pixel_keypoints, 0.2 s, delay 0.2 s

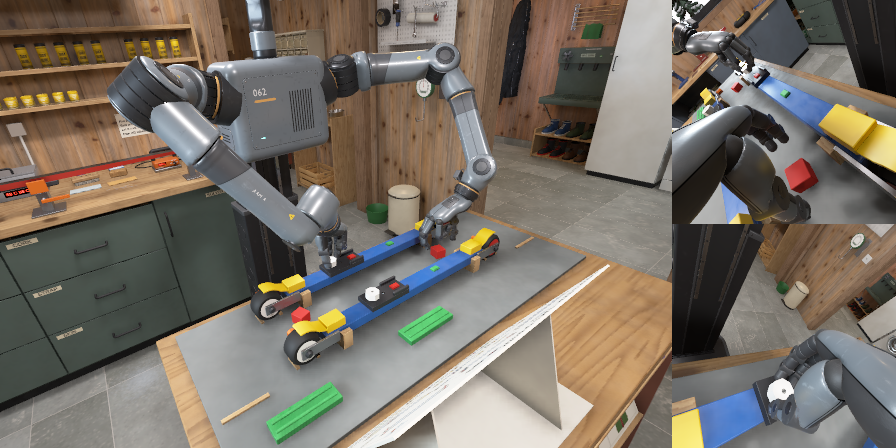R -15 90 903, 5 89 45, 26 -44 86, 21, tips 16 28 123, 25 66 125, 6 65 124, -13 41 57. L 291 44 1009, 6 89 45, 94 -21 28, 73, tips 17 -2 124, 28 -91 125, 6 -92 125, -13 -40 66. Base. Camera 576, -6 -89 -45

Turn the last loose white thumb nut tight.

R490488501489553516498549487t506536484i498480493m500482492r500502499 L604463500616516501586528499t500500500i500499500m500500500r500500500 B500500500
